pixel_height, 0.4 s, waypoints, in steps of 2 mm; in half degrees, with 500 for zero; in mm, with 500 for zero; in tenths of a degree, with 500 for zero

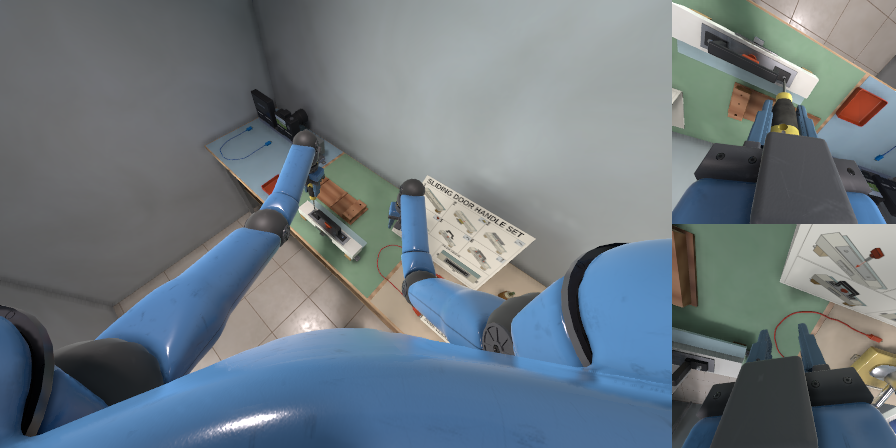R 248 791 469, 0 100 0, 97 0 -23, 40. L -93 686 569, 0 100 0, -87 0 49, 33. Base. Camera 1684, 0 86 52, 100 0 0

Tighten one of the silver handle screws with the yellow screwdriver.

R395225447 L312191496500570500490 B500500500
